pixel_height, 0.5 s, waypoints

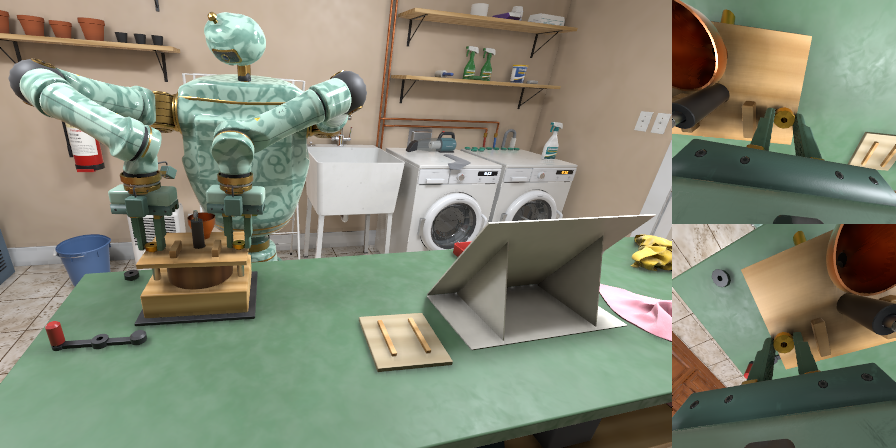R -364 340 648, -1 100 0, 100 1 7, 27. L -191 339 678, 0 100 0, 100 0 7, 27. Base. Camera 493, 2 39 92, 100 -6 0

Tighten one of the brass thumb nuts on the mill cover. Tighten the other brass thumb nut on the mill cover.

R151243153499626500473 L238241152500626500473 B500500500
